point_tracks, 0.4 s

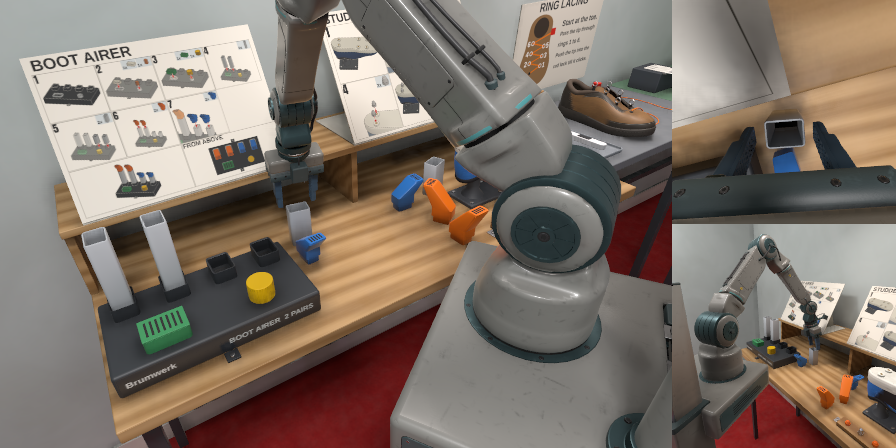R -86 -57 970, -3 71 71, 94 -22 26, 62. Base. Camera 603, -5 -83 -56
0: (292.9, 151.3, 0.885)
1: (276.6, 200.5, 0.960)
2: (313.3, 192.7, 0.981)
base: (0.000, 0.000, 0.000)

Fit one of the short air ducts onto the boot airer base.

0: (294.2, 166.4, 0.905)
1: (278.2, 213.5, 0.979)
2: (314.1, 205.5, 1.000)
